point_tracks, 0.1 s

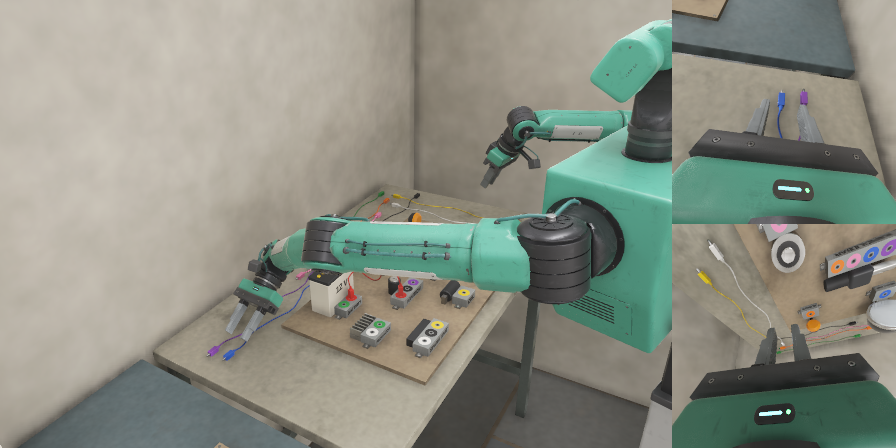R 438 -123 1657, -25 68 69, -69 37 -62, 22. L -233 256 1371, -46 83 -31, -79 -24 56, 42. Base. Camera 1740, -6 -89 -46
0: (506.3, 148.3, 1.574)
1: (490.9, 178.0, 1.670)
2: (483.2, 182.7, 1.644)
10: (262.5, 287.0, 1.408)
11: (228.4, 326.3, 1.389)
12: (246.5, 335.1, 1.354)
base: (0.000, 0.000, 0.000)

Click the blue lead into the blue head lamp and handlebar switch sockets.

10: (257.9, 293.3, 1.401)
11: (227.3, 335.0, 1.373)
12: (239.3, 340.6, 1.352)
